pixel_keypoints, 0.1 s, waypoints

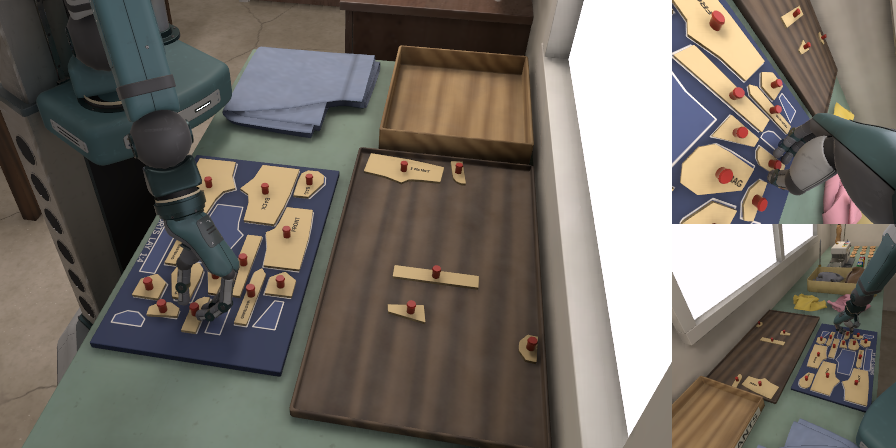R -196 110 919, -38 82 44, 87 48 -14, 18, tips 15 30 124, 24 63 125, 7 64 125. Base. Camera 738, 0 -74 -67

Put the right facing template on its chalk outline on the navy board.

R385504492346597493371619492t500500500i500500500m500500500 B500500500
